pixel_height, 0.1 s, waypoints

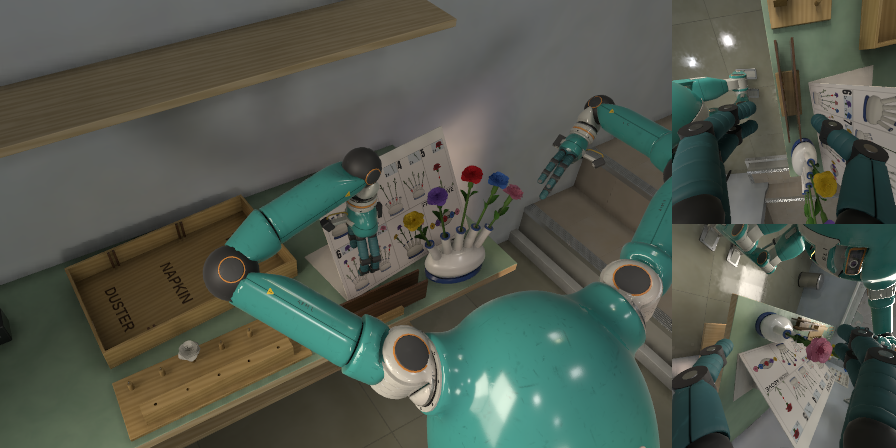R 509 960 1107, -58 59 -57, -28 -80 -54, 116, tips 0 -67 146, 12 66 146, -12 66 147. L 42 905 834, 1 100 0, -32 0 95, 60, tips 0 39 145, 12 -38 147, -12 -38 147. Base. Camera 1159, -1 70 72, 100 1 0

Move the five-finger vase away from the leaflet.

R542198162460528491499t500500500i500501500m500500500 L360254254500500499501t500500500i500500500m500500500 B500500500
